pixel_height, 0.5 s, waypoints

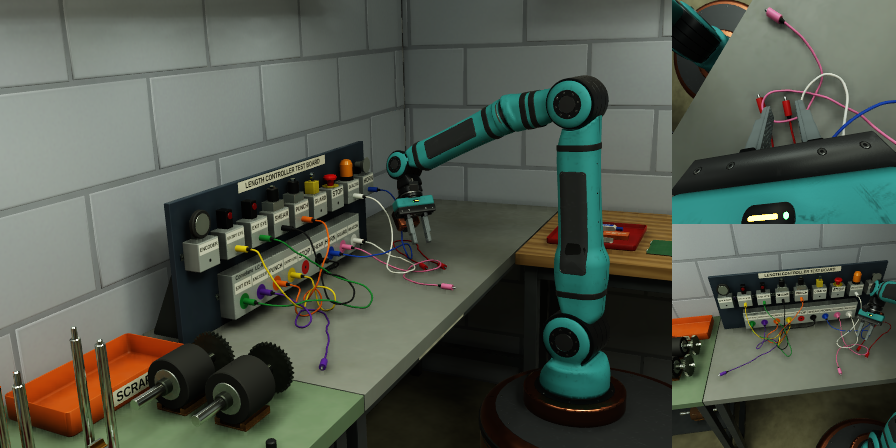R 213 581 2058, 15 86 -49, -96 0 -28, 32. Camera 668, -1 25 97, 100 5 0

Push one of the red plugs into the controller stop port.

R421252045501499500500
